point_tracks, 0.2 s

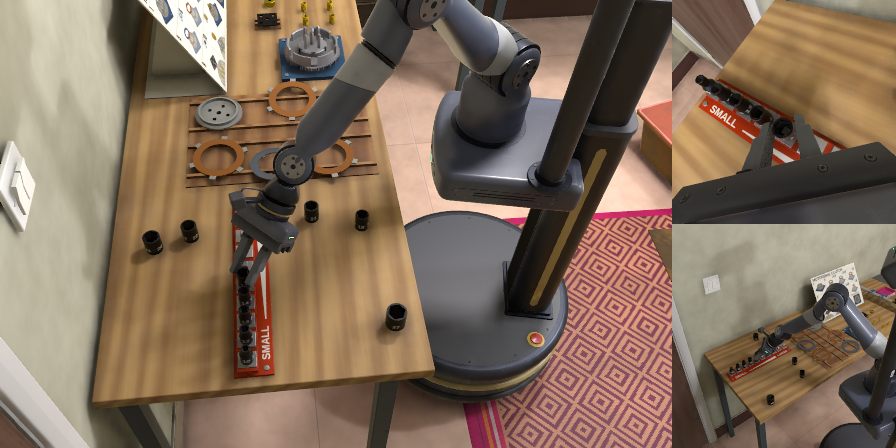R -166 87 1190, -43 86 27, -77 -50 38, 28. Base. Camera 1045, 1 -62 -79
0: (269.8, 213.4, 1.158)
1: (252.9, 278.2, 1.181)
2: (233.6, 264.0, 1.199)
base: (0.000, 0.000, 0.000)

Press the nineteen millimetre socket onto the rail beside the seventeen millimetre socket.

0: (269.9, 212.8, 1.156)
1: (254.8, 279.1, 1.177)
2: (231.9, 262.2, 1.199)
